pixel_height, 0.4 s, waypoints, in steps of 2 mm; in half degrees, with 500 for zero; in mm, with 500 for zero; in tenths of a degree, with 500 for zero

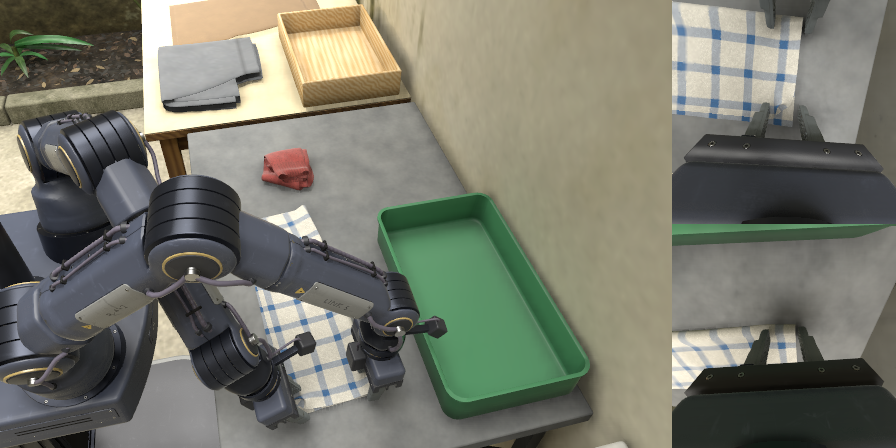R 59 874 469, -8 100 2, 29 4 -96, 41. L -59 874 429, 37 91 16, 31 4 -95, 41. Base. Camera 1714, 0 73 69, 100 0 0

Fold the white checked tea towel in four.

R367379416502499500473 L295399417503499500473
